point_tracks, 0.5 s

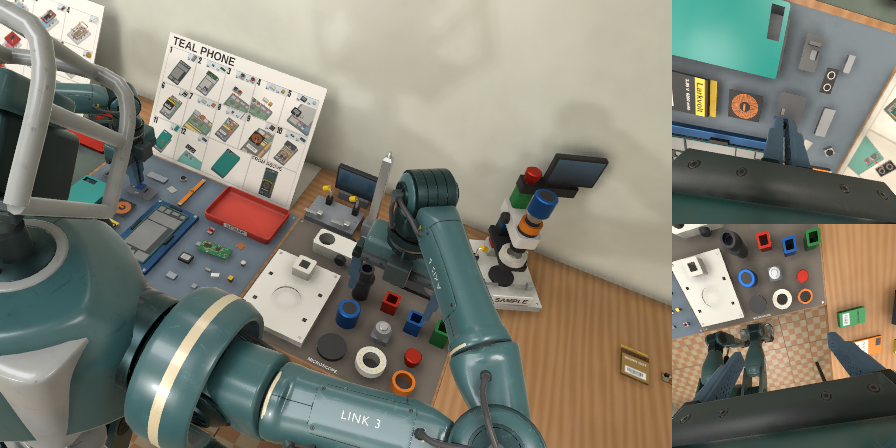R 83 108 790, -14 69 71, 91 38 -19, 110. L -457 -105 1201, -14 69 71, 40 -62 68, 5. Base. Camera 1675, 14 -69 -71
0: (408.7, 241.1, 0.705)
1: (350.4, 277.3, 0.802)
2: (430.4, 312.1, 0.777)
10: (128.1, 135.0, 1.116)
11: (139.1, 174.3, 1.210)
12: (132.0, 180.4, 1.193)
base: (0.000, 0.000, 0.000)

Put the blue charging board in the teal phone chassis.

0: (408.8, 241.1, 0.705)
1: (350.5, 277.2, 0.802)
2: (430.5, 311.9, 0.777)
10: (128.2, 174.6, 1.033)
11: (139.2, 214.4, 1.125)
12: (133.1, 220.1, 1.111)
